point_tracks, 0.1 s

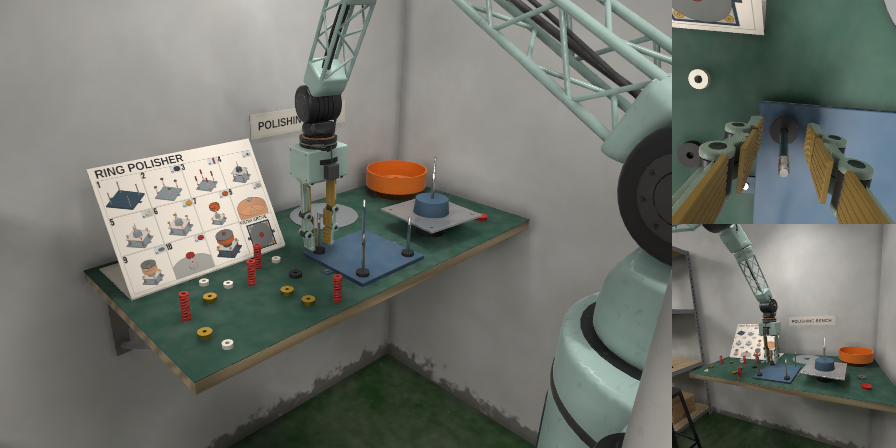R -43 33 1375, -1 92 39, 78 -24 58, 46. Base. Camera 625, 1 -92 -39
0: (317.7, 191.6, 1.328)
1: (307.4, 239.6, 1.356)
2: (328.3, 232.9, 1.394)
base: (0.000, 0.000, 0.000)

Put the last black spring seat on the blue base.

0: (317.5, 175.4, 1.312)
1: (307.1, 224.3, 1.340)
2: (328.3, 217.9, 1.378)
